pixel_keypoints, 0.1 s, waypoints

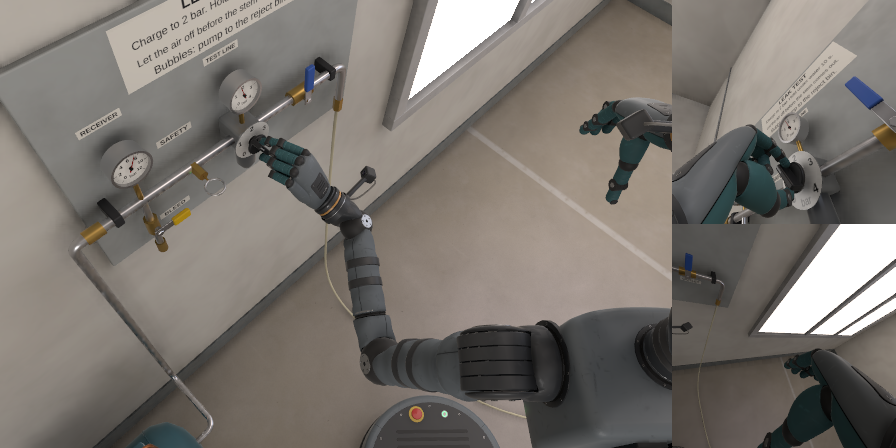R 372 -90 715, -9 49 86, -2 -87 49, 96, tips 15 -12 123, 21 106 124, 4 106 125, -13 107 122, -28 104 102. L -126 -136 925, -88 -44 20, 1 40 92, 14, tips 7 -26 124, 17 -65 126, 6 -44 69, -10 -41 61, -21 -40 55. Camera 1866, 9 -49 -87

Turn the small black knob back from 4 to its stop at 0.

R816315499774455499751356499 L486425483432391492427386505t508495500i498501500m500500501r500500500l500500500
